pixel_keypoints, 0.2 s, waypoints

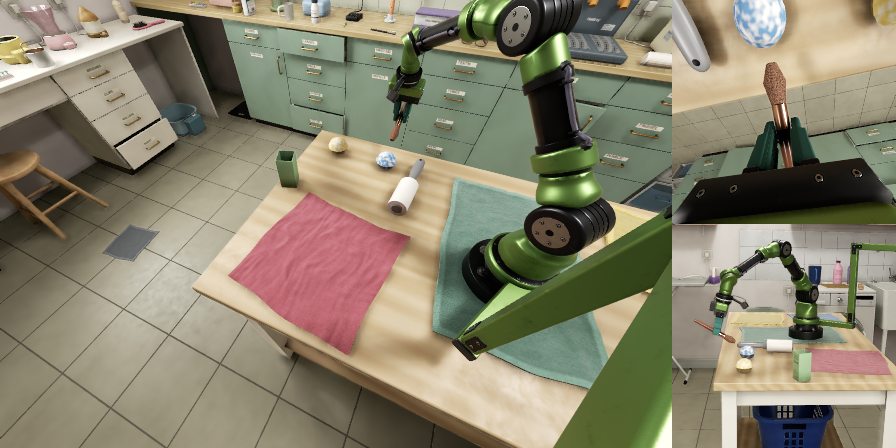R 214 -354 801, 9 43 90, -91 -34 25, 21. Camera 539, 0 -60 -80

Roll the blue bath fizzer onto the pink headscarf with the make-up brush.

R571290504568341508562339501
